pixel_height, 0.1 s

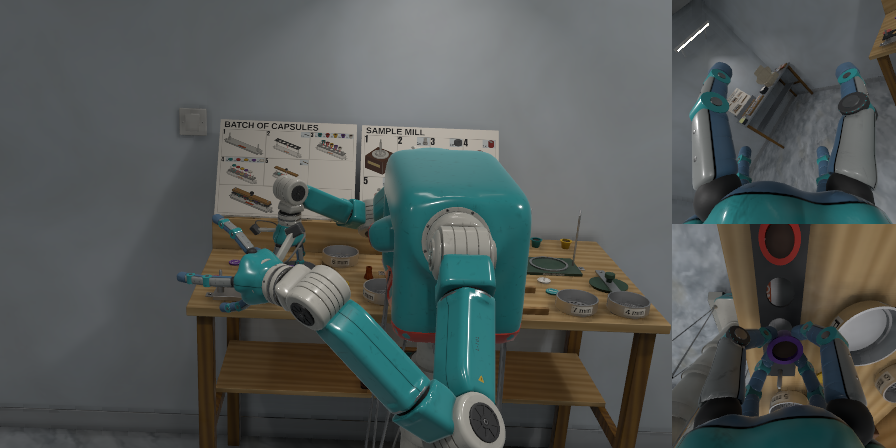R -95 765 1868, -1 100 -1, 70 1 71, 27, tips 0 -19 123, 20 0 123, 0 22 123, -20 0 123. L -161 459 1132, -72 7 69, 69 -2 72, 126, tips 0 73 123, 73 0 123, 0 -73 123, -73 0 123. Base. Camera 844, 1 32 95, 100 -4 0

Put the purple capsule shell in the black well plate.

R287269079500498500501t500499500i500500499m500499499r500500499 L221263385 B500500500
